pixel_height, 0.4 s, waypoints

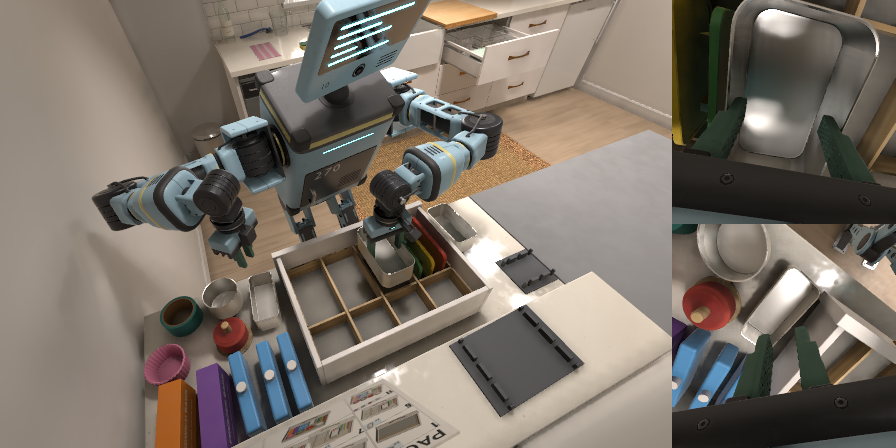R -253 606 465, 0 100 0, 34 0 94, 22. L 93 681 538, 0 100 0, -92 0 -39, 68. Base. Camera 802, -4 73 68, 100 6 0

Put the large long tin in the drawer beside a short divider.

R245257196 L384252103500500500503 B500500500
